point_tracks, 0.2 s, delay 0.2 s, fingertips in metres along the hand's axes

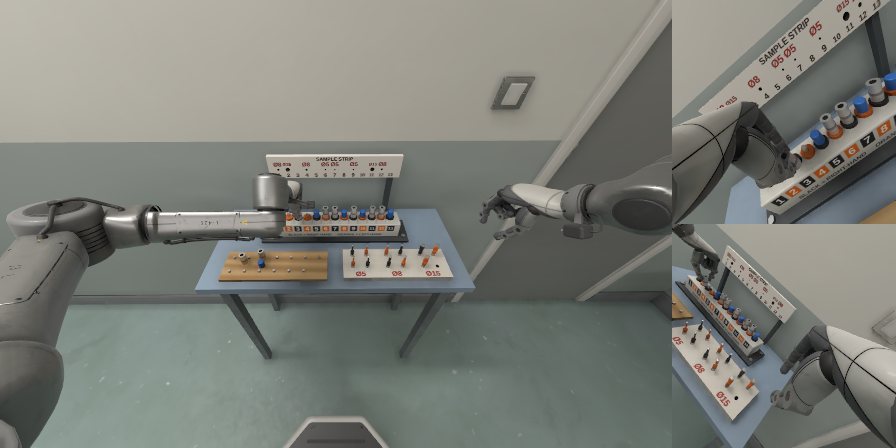R 357 5 520, -7 57 82, -34 -78 52, 17, tips 15 28 134, 17 73 135, 7 47 80, -11 44 72. L -123 -43 733, 0 57 82, -6 82 -57, 6, tips 16 -34 134, 17 -64 136, 7 -48 68, -11 -47 60. Base. Head 0 43. Camera 594, 0 -72 -69
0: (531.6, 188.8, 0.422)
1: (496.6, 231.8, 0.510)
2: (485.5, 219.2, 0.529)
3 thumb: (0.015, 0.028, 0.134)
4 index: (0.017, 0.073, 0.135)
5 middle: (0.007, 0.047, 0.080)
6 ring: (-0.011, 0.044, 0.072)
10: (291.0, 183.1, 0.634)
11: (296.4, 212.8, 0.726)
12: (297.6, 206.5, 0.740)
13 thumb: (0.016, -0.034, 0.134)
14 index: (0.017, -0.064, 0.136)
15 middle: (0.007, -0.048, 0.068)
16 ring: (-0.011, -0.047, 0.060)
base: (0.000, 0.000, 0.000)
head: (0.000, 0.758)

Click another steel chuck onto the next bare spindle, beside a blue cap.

0: (531.6, 188.9, 0.422)
1: (496.6, 231.9, 0.510)
2: (485.4, 219.2, 0.529)
4 index: (0.016, 0.074, 0.135)
5 middle: (0.006, 0.047, 0.080)
10: (300.3, 179.9, 0.647)
11: (304.5, 207.7, 0.743)
12: (304.9, 202.8, 0.754)
13 thumb: (0.017, -0.045, 0.131)
14 index: (0.019, -0.053, 0.132)
head: (-0.001, 0.756)
